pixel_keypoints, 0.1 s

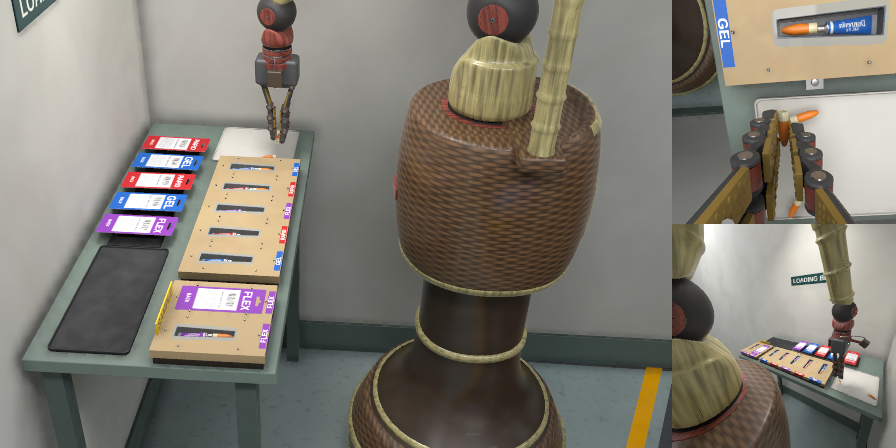R -131 -209 1774, -3 83 55, -100 -7 5, 8. Camera 871, 3 -84 -54

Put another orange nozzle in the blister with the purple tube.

R437301475443378474434375477
